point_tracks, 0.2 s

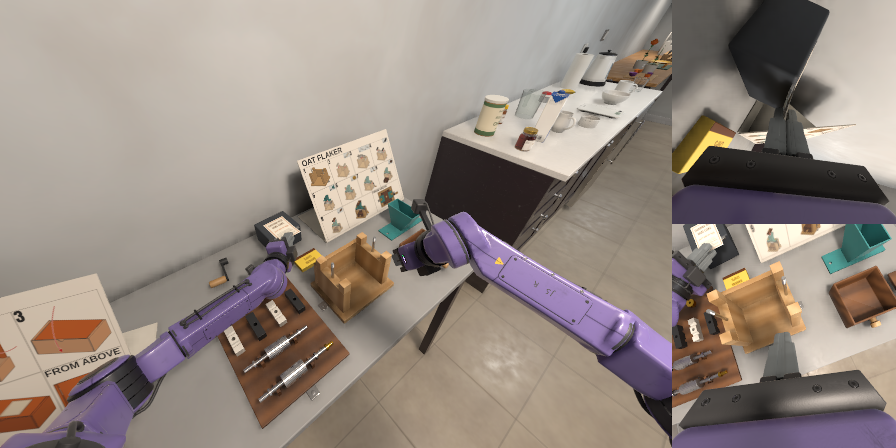R 149 83 631, -25 27 93, 90 -29 33, 0. L -153 44 858, 9 -49 87, -19 -86 -47, 5. Base. Camera 683, 0 -75 -66
0: (426.7, 248.8, 0.520)
1: (394.4, 259.4, 0.628)
2: (401.3, 256.6, 0.634)
10: (277.2, 259.2, 0.754)
11: (286.6, 233.3, 0.852)
12: (288.8, 239.8, 0.864)
base: (0.000, 0.000, 0.000)

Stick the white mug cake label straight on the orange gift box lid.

0: (426.7, 248.8, 0.520)
1: (394.3, 259.4, 0.628)
2: (401.4, 256.5, 0.634)
10: (277.3, 259.2, 0.754)
11: (286.8, 234.0, 0.853)
12: (288.5, 239.2, 0.862)
